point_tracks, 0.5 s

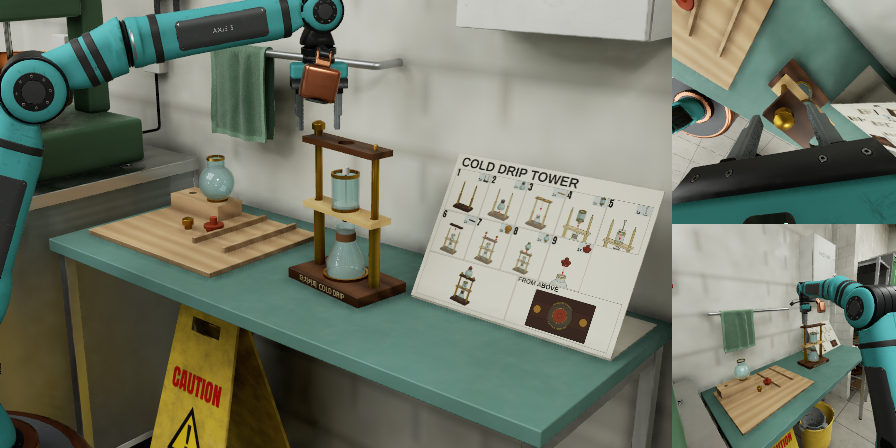R -35 -202 1787, 0 95 31, 99 -4 13, 62. Camera 1466, 0 -95 -31
0: (317.7, 62.3, 1.750)
1: (297.4, 122.9, 1.782)
2: (338.1, 122.0, 1.792)

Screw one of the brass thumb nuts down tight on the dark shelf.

0: (317.1, 62.2, 1.750)
1: (312.6, 126.5, 1.748)
2: (321.8, 118.5, 1.825)
